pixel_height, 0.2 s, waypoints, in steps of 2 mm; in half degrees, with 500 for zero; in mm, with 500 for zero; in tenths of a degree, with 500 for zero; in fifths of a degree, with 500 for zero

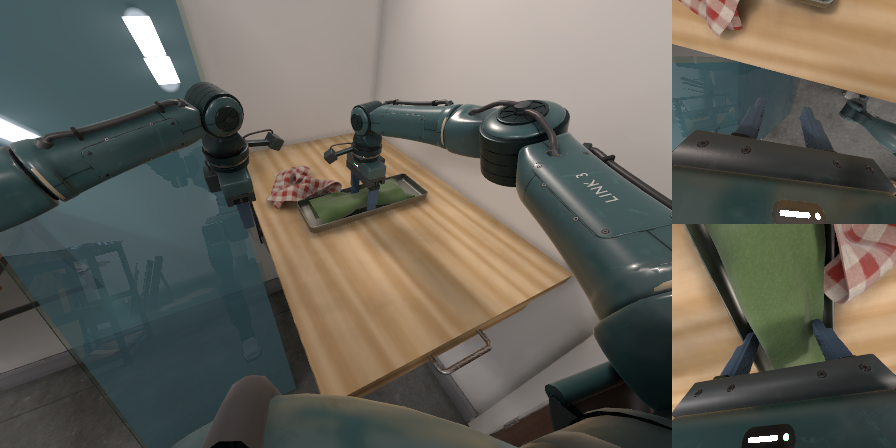R 70 411 556, 1 100 0, -42 1 91, 76. L -184 335 410, -6 99 12, 41 13 -90, 49. Base. Head -16 42. Camera 1251, 0 67 74, 100 0 0

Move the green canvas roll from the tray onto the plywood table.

R361197420500500500498
